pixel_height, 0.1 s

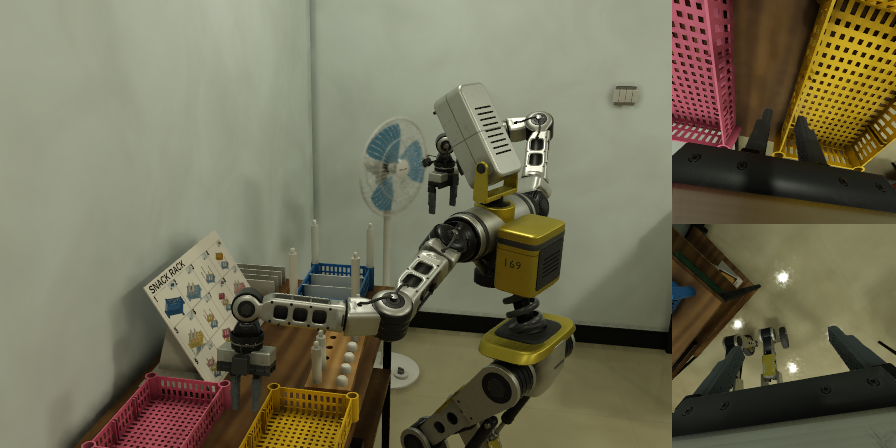R 346 623 2050, 0 100 0, 67 0 74, 110. L -190 767 1144, -5 98 -19, 98 1 -21, 30. Base. Camera 867, 0 32 95, 100 1 0

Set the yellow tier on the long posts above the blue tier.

R441205244 L252405098500500499500 B500500500
